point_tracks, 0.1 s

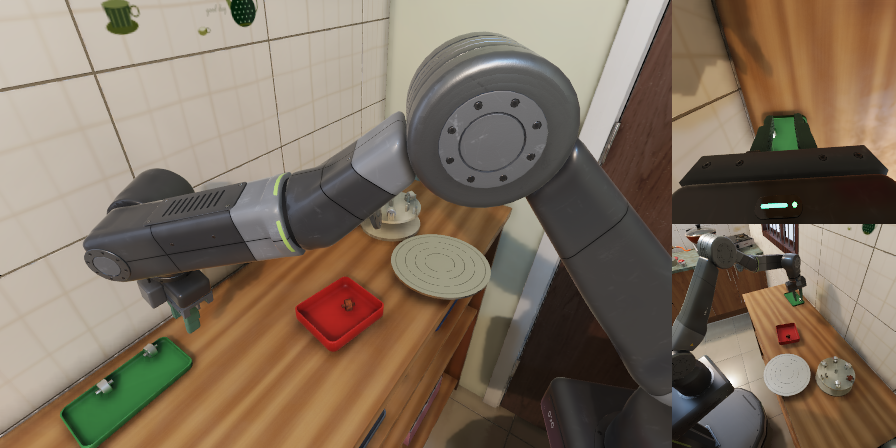R -241 149 580, -11 76 64, 75 49 -44, 28. Base. Camera 520, -3 -82 -57
0: (171.1, 264.9, 0.503)
1: (176.1, 307.1, 0.591)
2: (193.4, 325.2, 0.569)
base: (0.000, 0.000, 0.000)

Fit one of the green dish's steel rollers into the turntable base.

0: (137.2, 277.5, 0.495)
1: (142.8, 318.5, 0.581)
2: (163.0, 335.3, 0.565)
